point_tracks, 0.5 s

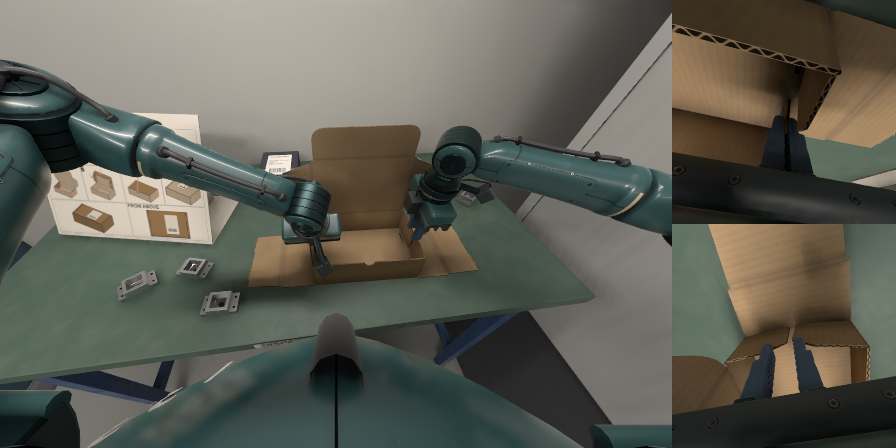R 181 13 513, -2 59 81, 9 81 -59, 22. L -52 39 535, -5 31 95, -99 7 -7, 3. Base. Head 0 46. Camera 447, 0 -70 -71
0: (433.8, 191.8, 0.416)
1: (411.3, 221.3, 0.525)
2: (416.6, 236.4, 0.500)
10: (310.1, 224.2, 0.421)
11: (308.3, 239.9, 0.534)
12: (317.8, 239.2, 0.535)
base: (0.000, 0.000, 0.000)
head: (0.001, 0.798)

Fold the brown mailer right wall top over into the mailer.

0: (433.1, 192.6, 0.420)
1: (410.9, 221.7, 0.529)
2: (416.2, 236.9, 0.504)
10: (310.0, 224.8, 0.427)
11: (301.3, 241.6, 0.538)
12: (324.3, 239.8, 0.542)
